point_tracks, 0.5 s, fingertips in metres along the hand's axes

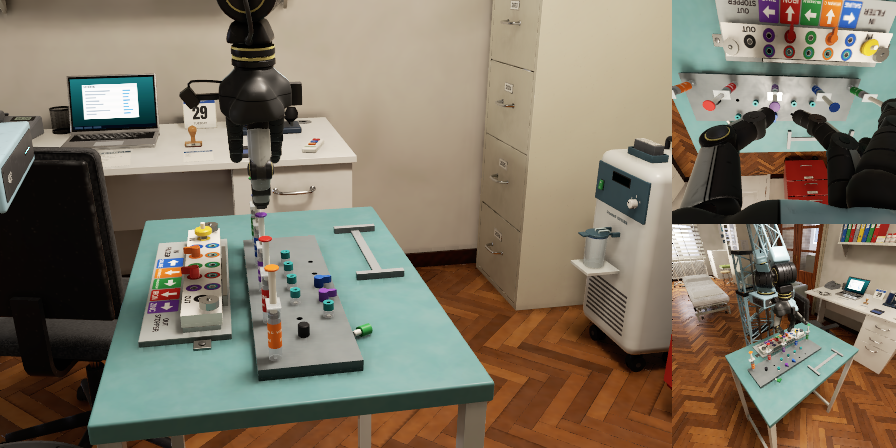R -112 -55 1003, 0 92 40, -16 -39 91, 23, tips 0 -25 176, 30 123 158, 0 22 178, -30 120 161. Camera 466, -1 -94 -34
0: (254.9, 105.2, 0.956)
1: (259.7, 190.8, 0.984)
2: (258.0, 180.7, 1.023)
3 thumb: (0.000, -0.025, 0.176)
4 index: (0.030, 0.123, 0.158)
5 middle: (0.000, 0.022, 0.178)
6 ring: (-0.030, 0.120, 0.161)

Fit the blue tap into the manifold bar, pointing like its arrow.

0: (315.4, 151.1, 0.979)
1: (317.9, 233.6, 1.006)
2: (316.5, 222.3, 1.046)
4 index: (0.030, 0.124, 0.157)
6 ring: (-0.030, 0.125, 0.157)
